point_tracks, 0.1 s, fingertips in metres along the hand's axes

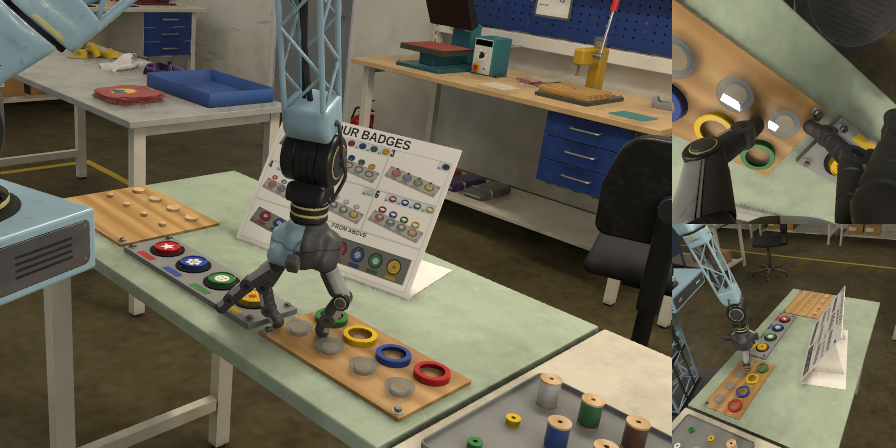R -59 157 1284, -9 93 35, -97 -17 19, 53, tips 0 -40 176, 30 125 157, 0 37 178, -30 123 159. Camera 615, 9 -94 -34
0: (304.7, 251.3, 1.243)
1: (320.3, 323.1, 1.277)
2: (277.6, 314.5, 1.291)
3 thumb: (0.000, -0.040, 0.176)
4 index: (0.030, 0.125, 0.157)
5 middle: (0.000, 0.037, 0.178)
6 ring: (-0.030, 0.123, 0.159)

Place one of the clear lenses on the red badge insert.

0: (304.7, 251.4, 1.243)
1: (318.6, 322.8, 1.278)
2: (279.2, 314.9, 1.291)
3 thumb: (0.000, -0.036, 0.176)
4 index: (0.030, 0.125, 0.156)
5 middle: (0.000, 0.033, 0.178)
6 ring: (-0.030, 0.125, 0.157)
